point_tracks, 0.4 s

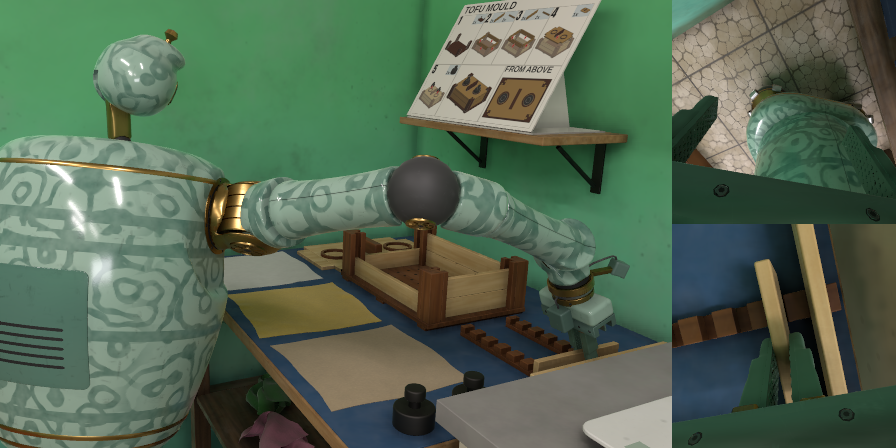R 412 216 1066, 31 87 38, 44 22 -87, 11. L -489 334 1420, -3 97 23, 97 8 -22, 110. Base. Camera 1307, 2 -97 -23
0: (572.3, 293.7, 1.021)
1: (577.9, 350.5, 1.080)
2: (592.6, 357.9, 1.053)
10: (109.0, 323.9, 1.392)
11: (138.9, 379.1, 1.406)
12: (85.7, 371.4, 1.434)
base: (0.000, 0.000, 0.000)

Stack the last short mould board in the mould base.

0: (568.8, 257.6, 1.022)
1: (577.1, 317.4, 1.076)
2: (586.7, 321.7, 1.059)
10: (109.0, 324.0, 1.392)
11: (138.9, 379.1, 1.406)
12: (85.7, 371.4, 1.434)
